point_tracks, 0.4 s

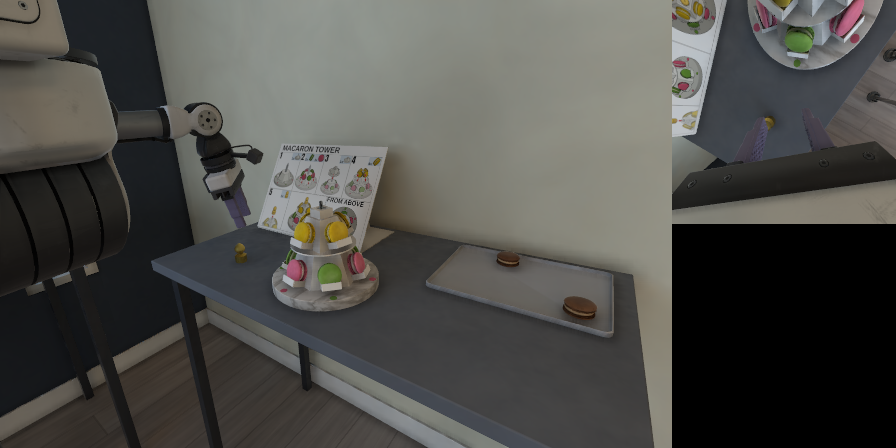R -215 -18 781, 23 85 47, 5 47 -88, 48. Base. Camera 1225, -5 -94 -32
0: (221.2, 167.0, 0.724)
1: (244.5, 208.9, 0.811)
2: (238.8, 222.4, 0.751)
base: (0.000, 0.000, 0.000)

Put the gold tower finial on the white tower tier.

0: (221.5, 167.8, 0.746)
1: (237.0, 211.2, 0.829)
2: (240.1, 221.2, 0.770)
